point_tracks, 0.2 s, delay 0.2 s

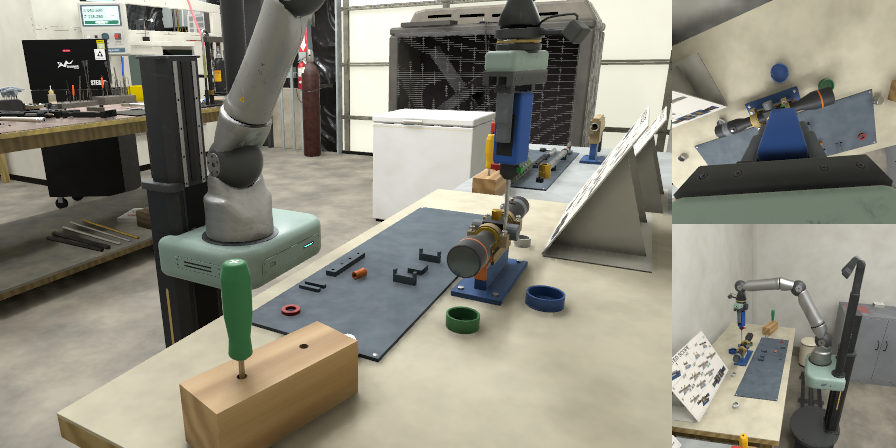R 272 -141 830, 2 95 30, -71 22 -67, 42. Base. Camera 378, -2 -96 -30
0: (517.1, 50.3, 0.795)
1: (520.3, 129.6, 0.851)
2: (500.9, 134.0, 0.810)
base: (0.000, 0.000, 0.000)

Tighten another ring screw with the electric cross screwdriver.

0: (517.0, 52.2, 0.796)
1: (514.0, 132.7, 0.839)
2: (507.3, 134.2, 0.824)
